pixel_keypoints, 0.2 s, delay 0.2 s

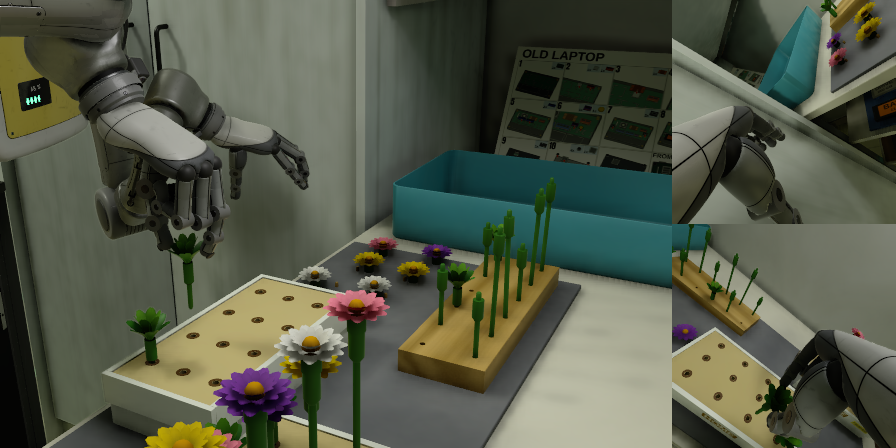R -155 17 784, 1 94 34, 90 14 -41, 21, tips 14 24 134, 17 75 135, 7 47 72, -11 45 64. L -119 -64 1326, 19 75 63, -97 22 3, 104, tips 9 10 133, 25 -112 135, 6 -113 135, -11 -113 131. Base. Camera 459, -1 -94 -34

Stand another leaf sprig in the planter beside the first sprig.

R343389512342550507362557515t499506499i501495499m500500500r500500500 L414361500 B500500500
